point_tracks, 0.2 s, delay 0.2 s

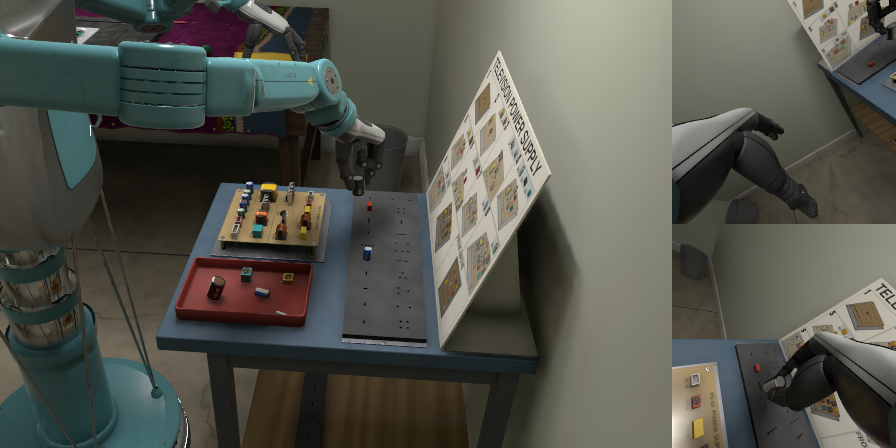R 40 -75 1106, -2 83 56, 83 -30 48, 8, tips 15 30 124, 15 62 126, 7 44 64. L -133 -325 1341, -2 83 56, -99 4 -10, 96, tips 15 12 123, 21 -106 124, 4 -106 125. Base. Camera 654, 2 -83 -56
0: (361.1, 113.4, 1.039)
1: (351.7, 180.9, 1.099)
2: (365.1, 176.4, 1.113)
3: (0.015, 0.030, 0.124)
4: (0.015, 0.062, 0.126)
5: (0.007, 0.044, 0.064)
10: (268.5, 6.3, 1.274)
11: (242.2, 65.9, 1.335)
12: (298.8, 64.9, 1.346)
13: (0.015, 0.012, 0.123)
14: (0.021, -0.106, 0.124)
15: (0.004, -0.106, 0.125)
base: (0.000, 0.000, 0.000)

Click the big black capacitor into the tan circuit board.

0: (301.4, 114.8, 1.039)
1: (296.7, 181.5, 1.101)
2: (306.7, 178.4, 1.111)
3: (0.016, 0.043, 0.120)
4: (0.017, 0.048, 0.121)
5: (0.007, 0.045, 0.064)
10: (268.6, 6.3, 1.274)
11: (242.3, 65.9, 1.335)
12: (298.8, 64.9, 1.347)
